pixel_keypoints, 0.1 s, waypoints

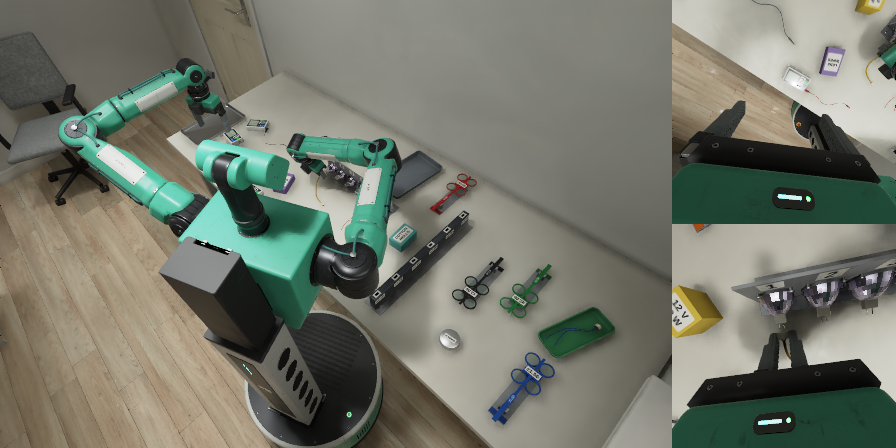R -58 -200 1615, 36 38 85, 67 53 -53, 16. L -434 -351 1428, 13 62 78, 90 25 -35, 110. Camera 1170, -13 -62 -78

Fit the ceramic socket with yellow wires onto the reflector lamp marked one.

R472402500483423497487427503 L365309500393356500364347500
